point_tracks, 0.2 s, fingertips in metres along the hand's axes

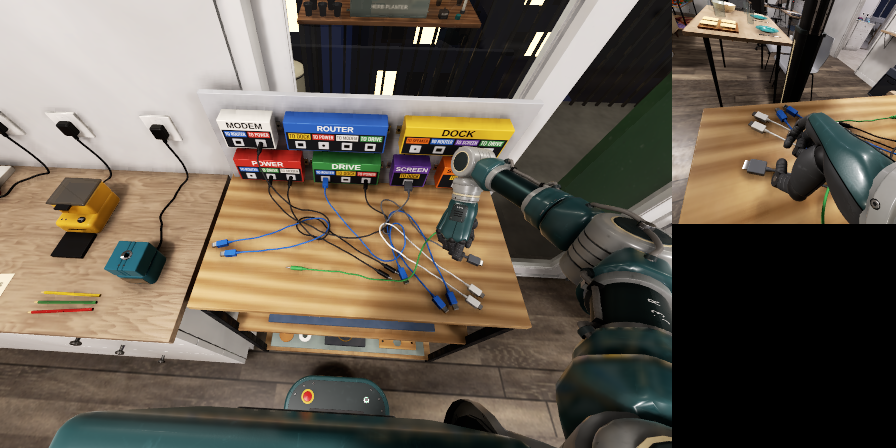R 323 71 693, 33 70 63, -61 67 -42, 8, tips 18 30 106, 18 63 107, 7 44 74, -10 40 66, -22 39 60. Base. Head 3 57. Camera 666, 0 -54 -84
0: (460.8, 217.2, 0.618)
1: (465.2, 247.3, 0.699)
2: (460.6, 255.2, 0.687)
3 thumb: (0.018, 0.030, 0.106)
4 index: (0.018, 0.063, 0.107)
5 middle: (0.007, 0.044, 0.074)
6 ring: (-0.010, 0.040, 0.066)
7 little: (-0.022, 0.039, 0.060)
base: (0.000, 0.000, 0.000)
head: (0.050, 1.001)

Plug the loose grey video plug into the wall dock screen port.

0: (458.6, 218.6, 0.620)
1: (463.4, 246.1, 0.705)
2: (460.3, 254.6, 0.692)
4 index: (0.018, 0.064, 0.107)
5 middle: (0.006, 0.044, 0.074)
7 little: (-0.021, 0.039, 0.059)
head: (0.048, 1.000)
